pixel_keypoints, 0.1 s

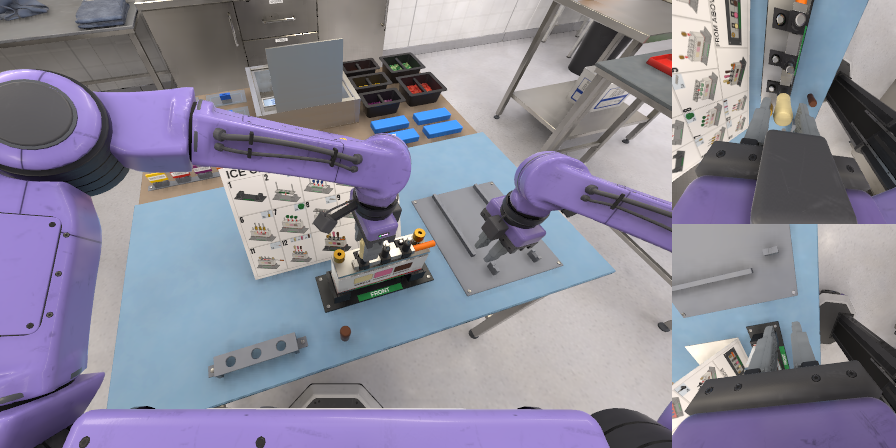R 320 54 593, 0 58 82, 29 78 -55, 23. L 60 41 551, -1 58 82, 29 78 -55, 37. Base. Head 0 55. Camera 694, 0 -57 -82

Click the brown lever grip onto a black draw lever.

R674490498636521509654561487 L534446421533531434522494438 B500500500 E500499
